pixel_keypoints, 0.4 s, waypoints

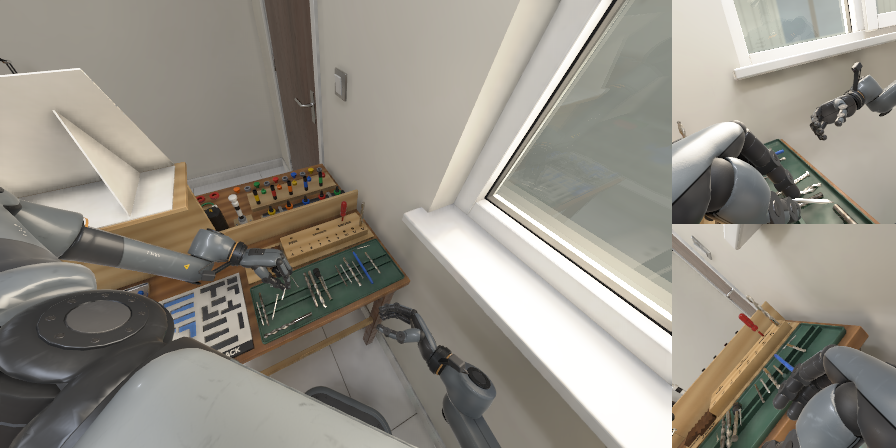R 126 254 594, -95 -8 30, 29 -60 75, 30, tips 17 23 123, 26 70 125, 6 70 124, -15 70 121. L -143 168 625, 43 81 40, -89 45 6, 0, tips 17 -39 124, 24 -53 125, 6 -44 69, -13 -41 62. Base. Head 20 48. Camera 669, 0 -67 -74

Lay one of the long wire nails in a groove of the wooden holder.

R595655500545656494547626505t500500500i500500500m500500500r500501500 L416529553442571556447564566t502495499i500505498m500500500r500500500 B500500500 E499500
